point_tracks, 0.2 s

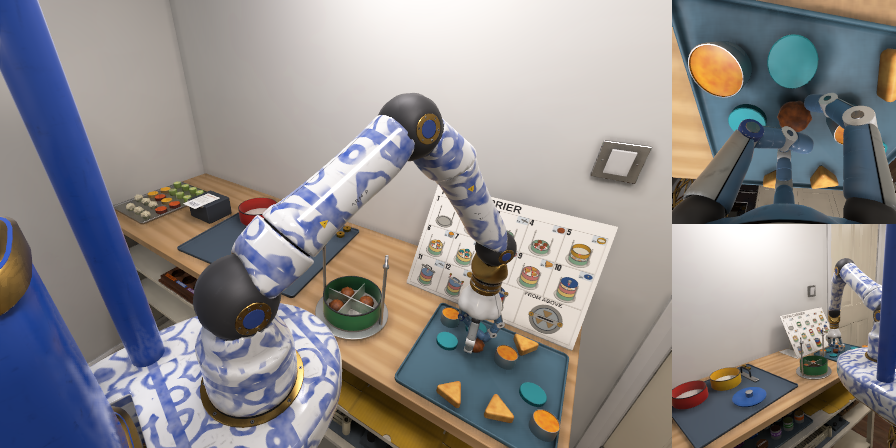R 315 263 789, 0 87 50, 54 42 -73, 44, tips 0 23 115, 29 17 147, -29 17 147. Base. Camera 648, 0 -87 -50
0: (480.4, 296.7, 0.729)
1: (458.5, 326.9, 0.812)
2: (481.4, 345.1, 0.765)
3: (0.000, 0.023, 0.115)
4: (0.029, 0.017, 0.147)
5: (-0.029, 0.017, 0.147)
base: (0.000, 0.000, 0.000)

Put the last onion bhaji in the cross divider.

0: (480.2, 296.7, 0.729)
1: (458.4, 326.9, 0.812)
2: (481.2, 345.0, 0.765)
3: (0.000, 0.023, 0.116)
5: (-0.029, 0.016, 0.147)
